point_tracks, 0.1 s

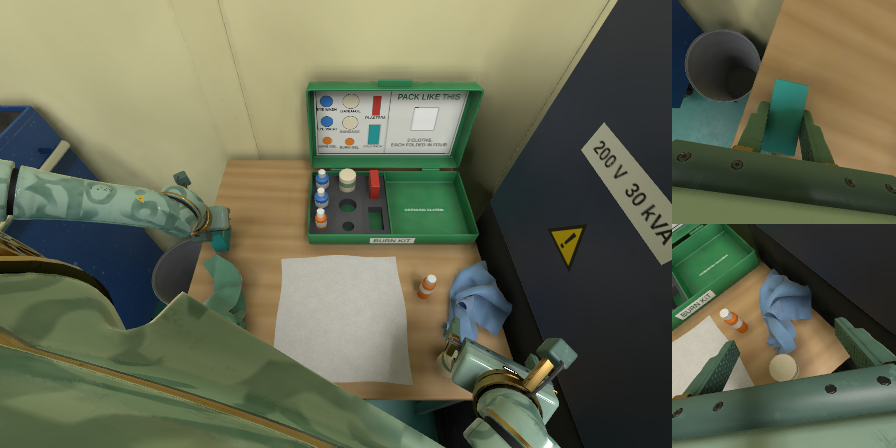R 247 190 484, 36 -14 92, 87 40 -28, 110. L -289 5 733, -7 13 99, 99 -11 8, 34. Base. Head 29 54. Camera 662, 0 -58 -81
0: (501.8, 391.6, 0.373)
1: (450.9, 322.6, 0.502)
2: (534.5, 364.6, 0.465)
10: (195.6, 218.0, 0.615)
11: (226.3, 224.0, 0.736)
12: (203.3, 226.5, 0.731)
base: (0.000, 0.000, 0.000)
head: (0.501, 0.949)

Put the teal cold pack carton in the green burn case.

0: (501.9, 391.6, 0.373)
1: (451.0, 322.6, 0.502)
2: (534.5, 364.6, 0.465)
10: (195.1, 217.2, 0.613)
11: (224.9, 223.4, 0.733)
12: (204.0, 225.7, 0.729)
head: (0.498, 0.949)
